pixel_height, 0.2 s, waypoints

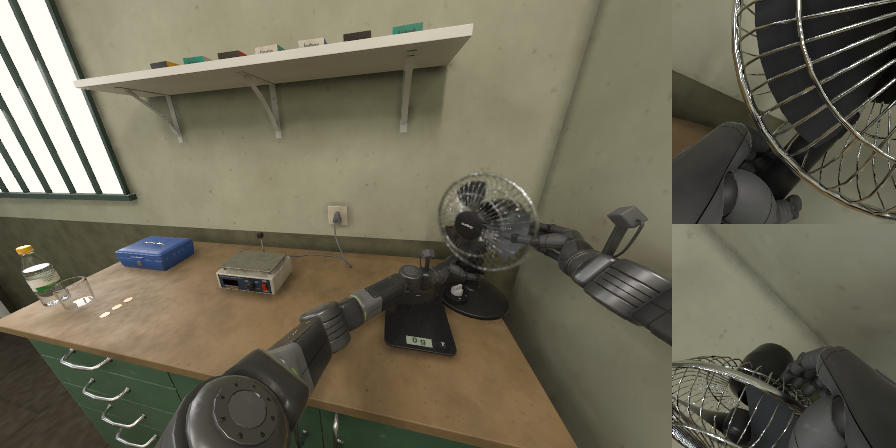R 423 233 479, -41 11 91, 91 0 41, 76, tips 15 0 124, 21 91 125, 4 91 125, -13 90 122, -27 92 108. L 422 414 576, 91 15 -38, -40 17 -90, 16, tips 15 -33 124, 21 -68 126, 4 -60 126, -13 -66 122, -27 -70 109. Camera 507, -2 37 93, 100 5 0

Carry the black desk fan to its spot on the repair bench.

R520231275500500500484t501530499i500488501m500496500r500498500l500498501 L480272093500500500497t500496500i500499500m500499500r500500500l500500500
